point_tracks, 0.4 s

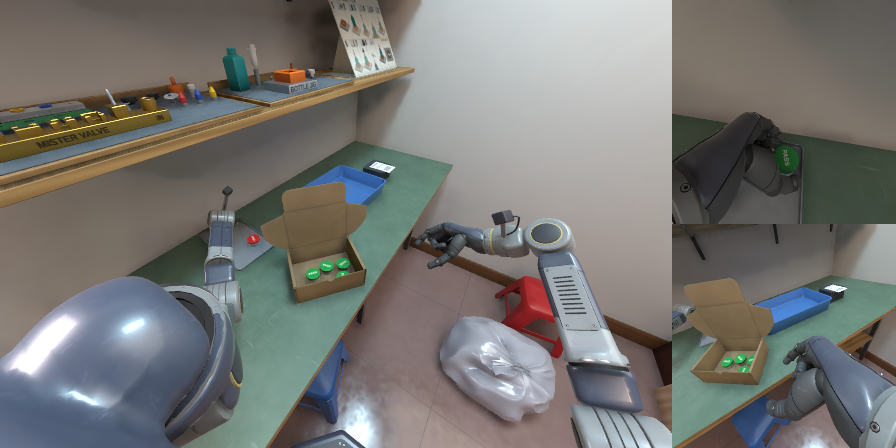R 232 74 586, -70 59 39, -13 -65 75, 41, tips 15 8 124, 15 85 126, 7 43 75, -10 40 66, -21 39 60. L -433 -22 931, 15 9 98, 98 14 -16, 39, tips 14 -10 124, 15 -84 126, 6 -43 74, -10 -40 66, -21 -39 59. Base. Head 31 40. Camera 627, 0 -76 -65
0: (468.0, 223.9, 0.540)
1: (430.0, 260.5, 0.563)
2: (419.9, 243.0, 0.609)
3: (0.015, 0.008, 0.124)
4: (0.015, 0.085, 0.126)
5: (0.007, 0.043, 0.075)
6: (-0.010, 0.040, 0.066)
7: (-0.021, 0.039, 0.060)
10: (209.2, 213.8, 0.813)
11: (236.0, 218.6, 0.926)
12: (223.1, 216.6, 0.935)
13: (0.014, -0.010, 0.124)
14: (0.015, -0.084, 0.126)
15: (0.006, -0.043, 0.074)
16: (-0.010, -0.040, 0.066)
17: (-0.021, -0.039, 0.059)
base: (0.000, 0.000, 0.000)
head: (0.548, 0.706)

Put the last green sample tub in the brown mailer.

5: (0.007, 0.043, 0.074)
10: (210.4, 216.4, 0.820)
11: (235.3, 220.6, 0.934)
12: (225.5, 219.0, 0.942)
13: (0.015, -0.016, 0.124)
14: (0.016, -0.077, 0.125)
15: (0.006, -0.043, 0.073)
16: (-0.010, -0.040, 0.065)
17: (-0.021, -0.039, 0.058)
